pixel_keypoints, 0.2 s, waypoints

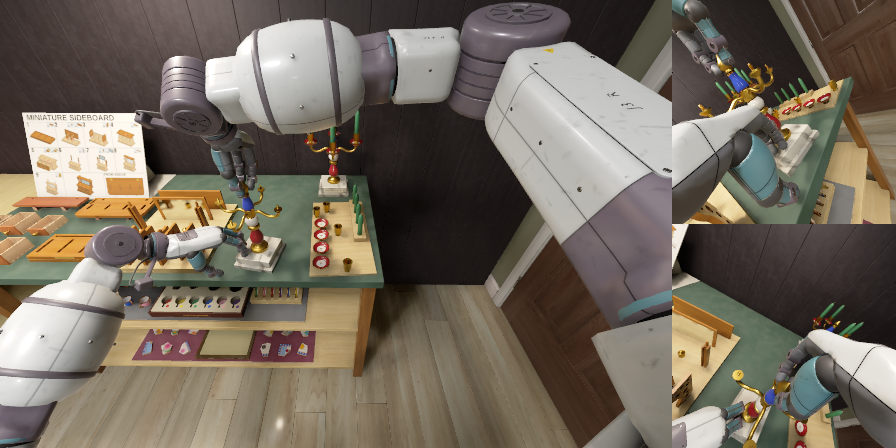R -228 -92 611, -2 78 63, 13 -62 77, 14, tips 20 40 153, 34 75 154, 9 74 154. L -295 104 699, 25 56 79, -69 68 -26, 61, tips 22 -17 153, 30 -99 155, 6 -99 154. Base. Head -24 40. Camera 566, 0 -77 -63

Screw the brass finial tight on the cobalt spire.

R392370506402446517409440495t504517495i498490497m500493497 L369526521385574515405546515t500501500i500500500m499506502
